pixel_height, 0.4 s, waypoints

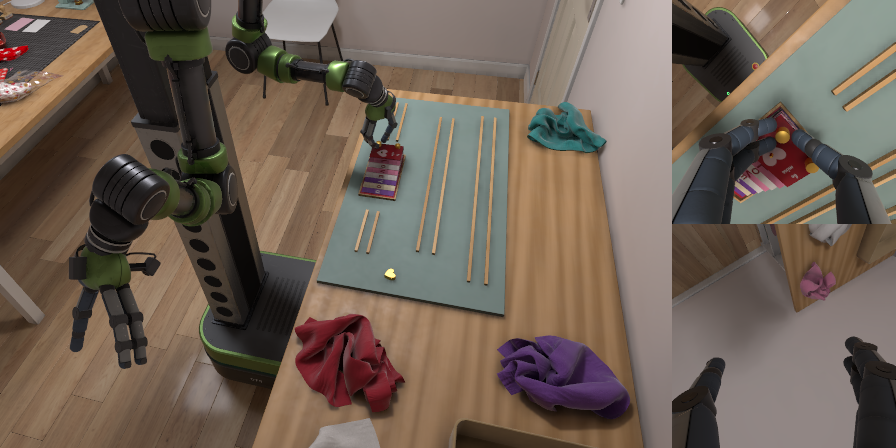R -358 630 340, -2 65 -76, 83 -41 -37, 126, tips 0 -75 146, 12 74 147, -12 74 147. L 91 913 1150, -1 100 -1, 86 1 51, 16, tips 0 17 145, 12 -16 146, -12 -15 146. Base. Camera 985, -3 74 67, 100 4 0

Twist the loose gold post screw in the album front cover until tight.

R103347355501500500500 L378139072502394499493t500496500i500505500m500504500 B500500500
